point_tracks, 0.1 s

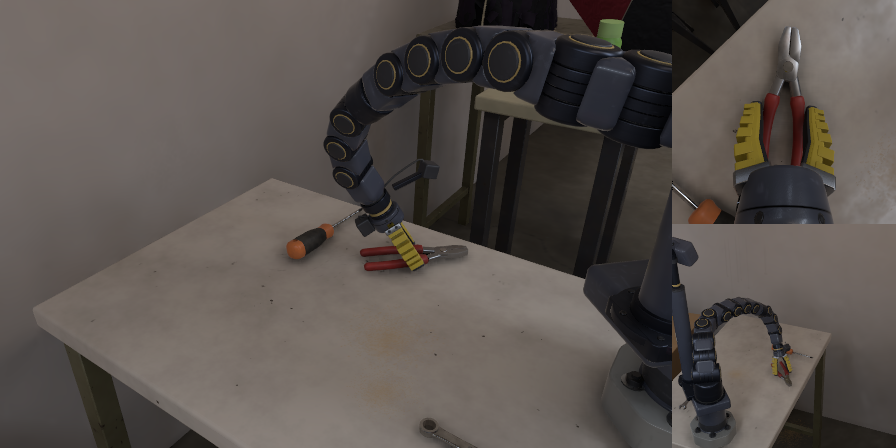R 117 41 938, 53 71 46, 12 48 -87, 44. Camera 526, -1 -87 -50
0: (370.5, 193.8, 0.883)
1: (403.9, 238.5, 0.966)
2: (413.0, 259.4, 0.910)

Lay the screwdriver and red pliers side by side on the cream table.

0: (370.6, 189.1, 0.879)
1: (404.8, 235.9, 0.958)
2: (412.5, 253.4, 0.911)
